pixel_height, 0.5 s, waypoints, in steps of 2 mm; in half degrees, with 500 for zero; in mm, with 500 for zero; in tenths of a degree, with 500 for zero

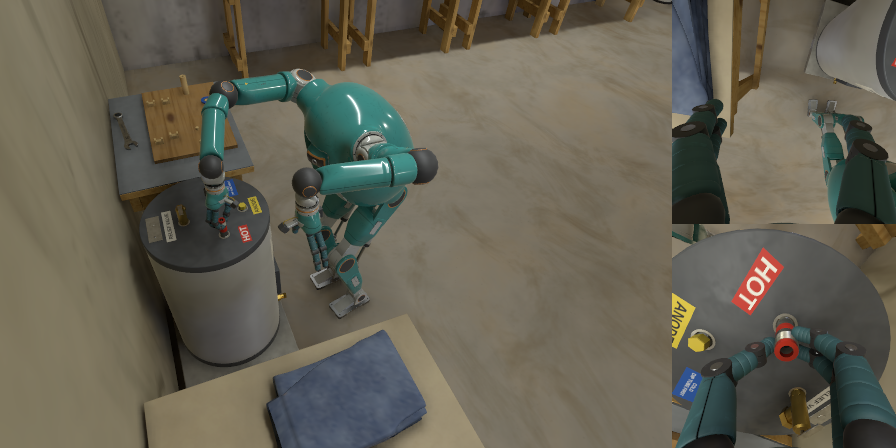R -346 1138 1075, 0 100 -1, -44 -1 -90, 15, tips 0 -16 144, 12 16 145, -12 17 145. L -46 971 830, 0 100 0, -52 0 85, 126, tips 0 75 145, 12 -74 147, -12 -74 147. Base. Camera 2001, 2 73 69, 100 -3 0

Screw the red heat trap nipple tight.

R221221432500634499485t500525487i500481492m500480491 L307246515 B500500500
